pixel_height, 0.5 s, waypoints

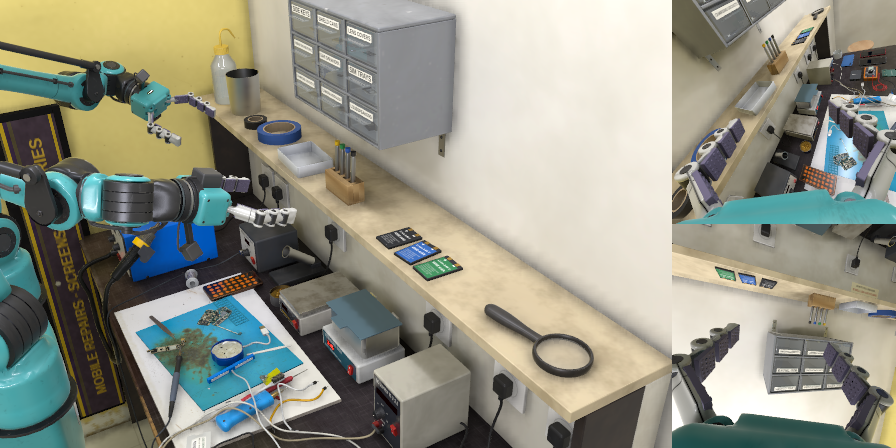R -130 521 1030, 69 35 64, -65 -8 75, 116. L -339 573 1511, 84 36 -42, -50 19 -84, 116. Camera 1035, -2 48 87, 100 4 0

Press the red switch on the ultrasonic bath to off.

R272228460 L200149407
